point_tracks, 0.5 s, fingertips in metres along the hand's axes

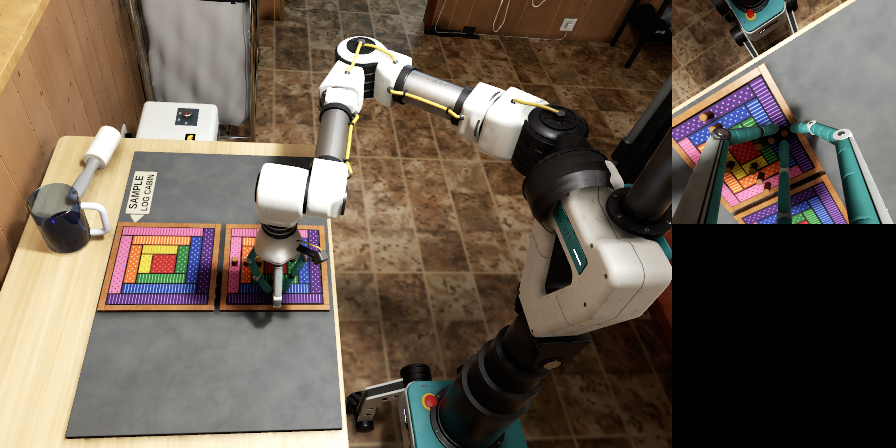R -118 133 1055, -11 64 76, -82 38 -43, 21, tips 0 -16 200, 15 8 200, -14 9 200. Base. Camera 953, 11 -63 -77
0: (277.0, 254.6, 0.963)
1: (284.1, 286.2, 1.064)
2: (266.2, 295.2, 1.046)
3 thumb: (0.000, -0.016, 0.200)
4 index: (0.015, 0.008, 0.200)
5 middle: (-0.014, 0.009, 0.200)
base: (0.000, 0.000, 0.000)

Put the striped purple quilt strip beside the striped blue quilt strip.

0: (279.1, 205.0, 0.895)
1: (300.0, 237.5, 1.009)
2: (253.2, 259.1, 0.966)
3 thumb: (0.000, -0.049, 0.200)
4 index: (0.042, 0.024, 0.200)
5 middle: (-0.042, 0.024, 0.200)
